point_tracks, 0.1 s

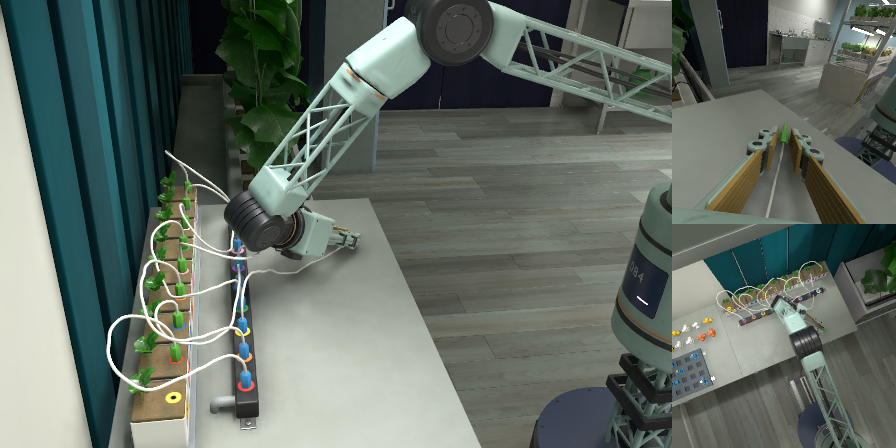R 22 30 1458, 50 11 86, 81 31 -50, 24. Base. Camera 1583, 4 -87 -49
0: (316.8, 231.2, 1.354)
1: (336.7, 233.2, 1.469)
2: (352.7, 239.5, 1.446)
base: (0.000, 0.000, 0.000)

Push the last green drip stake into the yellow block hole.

0: (316.9, 231.0, 1.354)
1: (336.7, 233.2, 1.469)
2: (352.7, 239.6, 1.446)
